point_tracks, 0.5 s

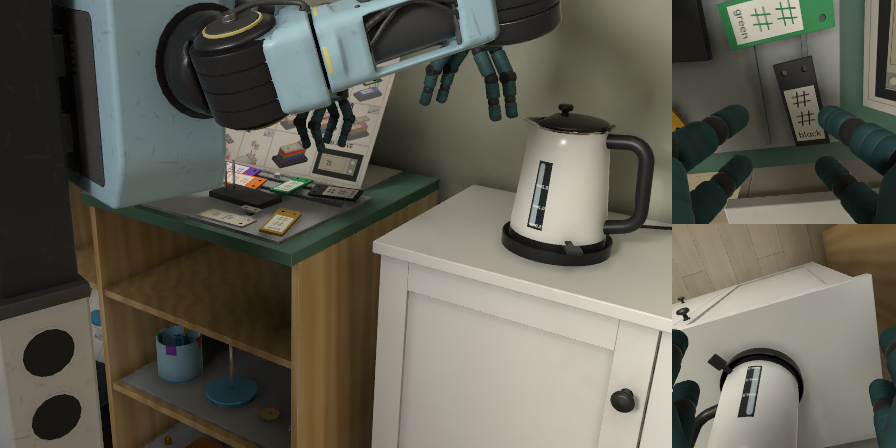R 192 -178 1079, -3 94 34, -65 -28 71, 112, tips 19 -66 131, 19 66 131, -19 66 131, -19 -66 131. L -22 -159 1412, -3 94 34, 66 -23 71, 41, tips 19 28 131, 19 -29 131, -19 -29 131, -19 29 131. Base. Camera 463, 2 -94 -35
0: (473.8, 17.0, 1.038)
1: (502.8, 109.3, 1.033)
2: (433.0, 94.8, 1.126)
3: (0.019, -0.066, 0.131)
4: (0.019, 0.066, 0.131)
5: (-0.019, 0.066, 0.131)
6: (-0.019, -0.066, 0.131)
10: (325.2, 76.7, 1.372)
11: (333.8, 137.4, 1.434)
12: (312.6, 142.3, 1.391)
13: (0.019, 0.028, 0.131)
14: (0.019, -0.029, 0.131)
15: (-0.019, -0.029, 0.131)
16: (-0.019, 0.029, 0.131)
base: (0.000, 0.000, 0.000)

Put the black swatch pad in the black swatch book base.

0: (473.9, 17.0, 1.038)
1: (502.8, 109.4, 1.032)
2: (433.0, 94.8, 1.126)
10: (331.4, 97.0, 1.396)
11: (336.5, 154.6, 1.465)
12: (322.6, 162.1, 1.410)
13: (0.019, 0.030, 0.131)
14: (0.019, -0.030, 0.132)
15: (-0.019, -0.030, 0.132)
16: (-0.019, 0.030, 0.131)
